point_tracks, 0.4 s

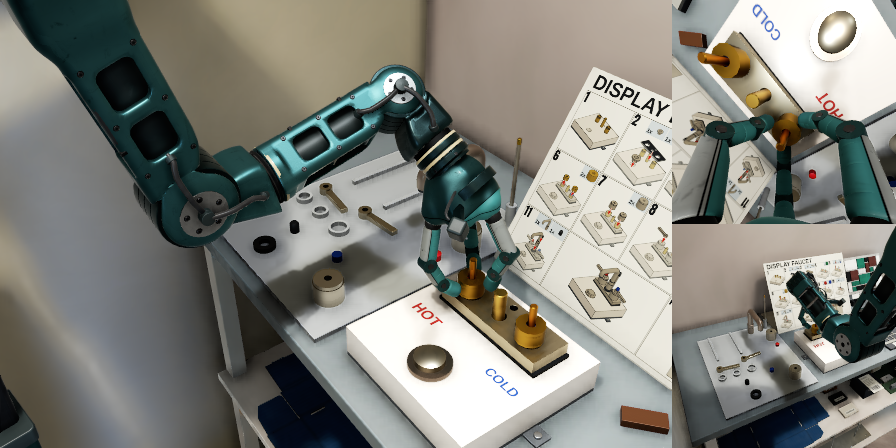R 171 65 918, 22 86 45, -75 -14 64, 36, tips 0 -22 152, 24 14 152, -24 14 152. Base. Camera 693, -4 -80 -59
0: (458.3, 190.1, 0.864)
1: (492.6, 279.8, 0.901)
2: (453.4, 271.4, 0.936)
3: (0.000, -0.022, 0.152)
4: (0.024, 0.014, 0.152)
5: (-0.024, 0.014, 0.152)
base: (0.000, 0.000, 0.000)

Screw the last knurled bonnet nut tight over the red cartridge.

0: (454.6, 204.8, 0.849)
1: (493.2, 273.2, 0.918)
2: (451.6, 284.9, 0.923)
3: (0.000, -0.025, 0.153)
4: (0.025, 0.015, 0.153)
5: (-0.019, 0.011, 0.152)
